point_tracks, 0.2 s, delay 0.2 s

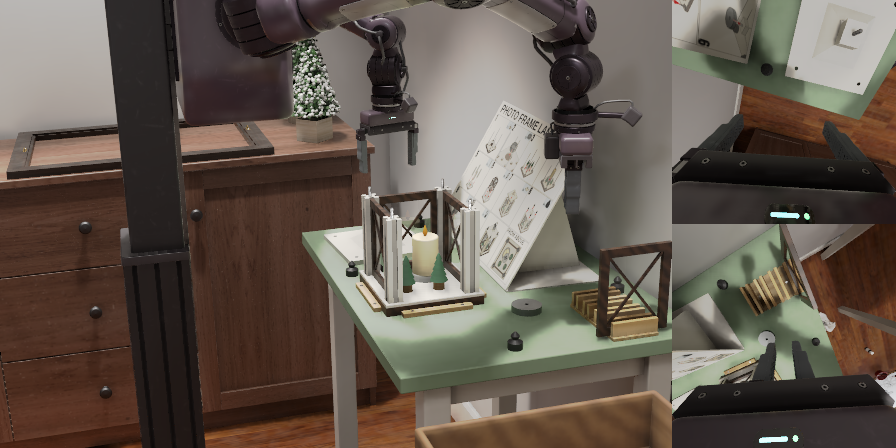R 377 -32 1566, 4 95 31, -14 31 -94, 22. L 114 -133 2153, 4 95 31, -90 17 -40, 110. Base. Camera 682, -4 -95 -31
0: (573.3, 129.2, 1.529)
1: (569.6, 199.0, 1.586)
2: (571.9, 206.6, 1.547)
10: (386.0, 108.5, 2.116)
11: (360.7, 166.6, 2.127)
12: (412.7, 158.2, 2.180)
base: (0.000, 0.000, 0.000)

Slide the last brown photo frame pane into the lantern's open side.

0: (626.8, 142.2, 1.497)
1: (617.3, 213.1, 1.553)
2: (628.9, 220.9, 1.514)
10: (385.9, 108.5, 2.116)
11: (360.7, 166.6, 2.127)
12: (412.7, 158.2, 2.180)
